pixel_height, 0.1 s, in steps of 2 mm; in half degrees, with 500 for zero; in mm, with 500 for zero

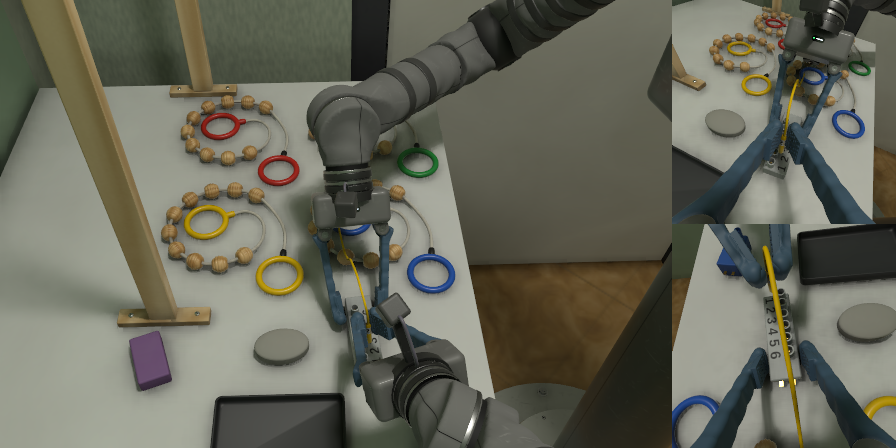R 27 740 493, 9 77 -64, -99 0 -14, 39. L 35 671 424, -29 53 80, 94 0 34, 5. Camera 1502, 0 75 66, 100 1 0

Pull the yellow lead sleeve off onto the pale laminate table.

R359306383501500500524 L381324417494500497495
